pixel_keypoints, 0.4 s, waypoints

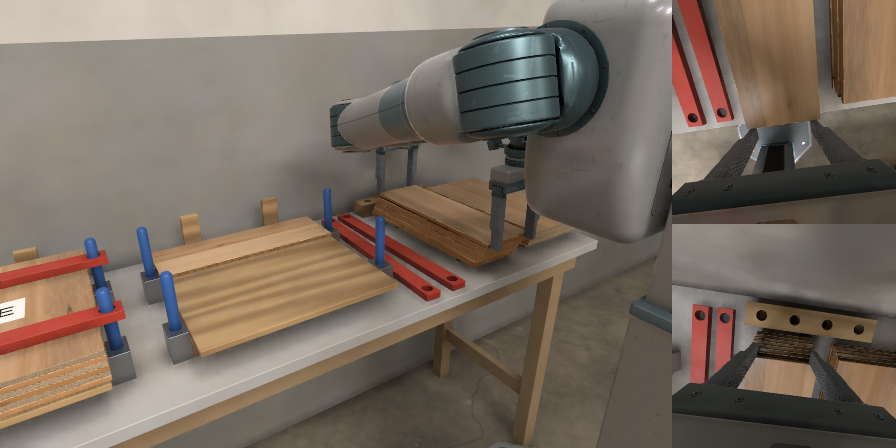R 173 -110 1350, 1 90 43, 86 -22 46, 96. L 389 31 1014, 4 93 35, 86 -22 46, 96. Base. Camera 524, -2 -92 -39

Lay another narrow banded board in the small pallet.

R560345476544414475575405472 L676389474688464479650479479 B500500500
